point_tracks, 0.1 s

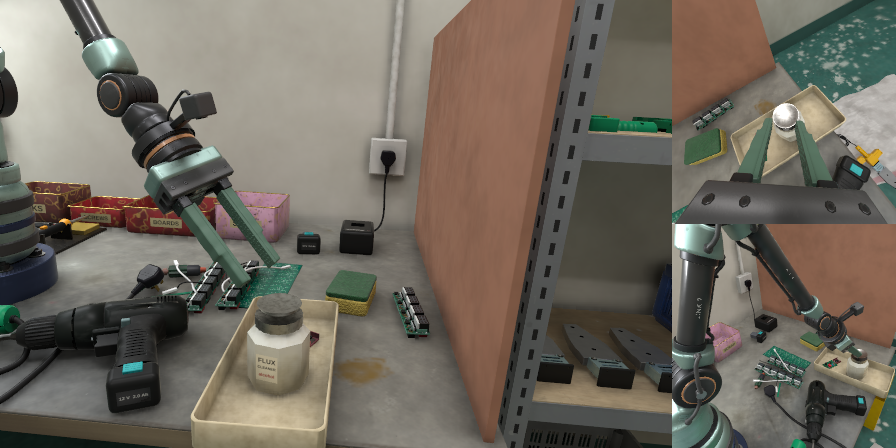R -89 44 465, 60 80 -5, -60 41 -69, 33. Camera 1057, 5 -96 -28
0: (187.4, 175.8, 0.471)
1: (270.1, 252.5, 0.483)
2: (234.0, 276.0, 0.447)

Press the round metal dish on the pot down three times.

0: (204.0, 182.9, 0.464)
1: (277.2, 267.8, 0.465)
2: (263.9, 277.1, 0.451)
